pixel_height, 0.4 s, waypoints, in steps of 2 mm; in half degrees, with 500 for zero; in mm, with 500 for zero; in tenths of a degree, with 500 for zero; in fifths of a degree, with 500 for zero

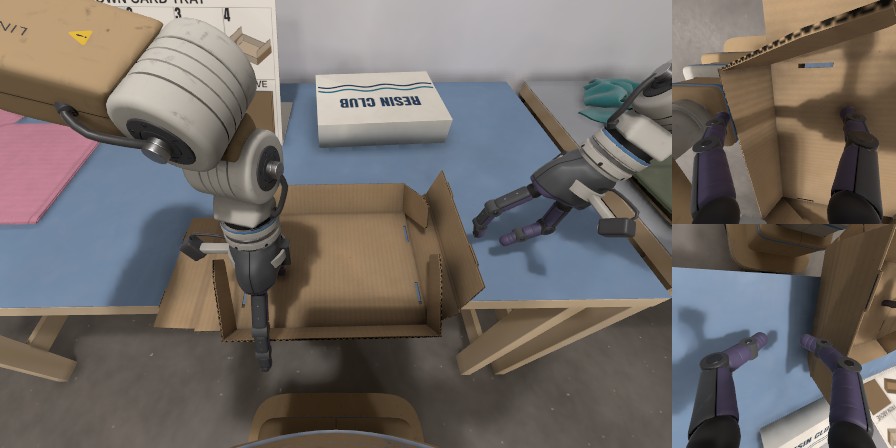R 240 356 258, -41 91 -1, -91 -41 -2, 37, tips 0 -28 146, 0 26 147. L -90 404 162, 0 98 -19, -2 19 98, 126, tips 0 75 146, 0 -74 147. Base. Head 0 52. Camera 1235, 0 79 62, 100 0 0

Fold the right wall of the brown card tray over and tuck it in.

R494233439500500500501t500500501i500500500 L277310412494492499500t500498501i500500500 B500500500
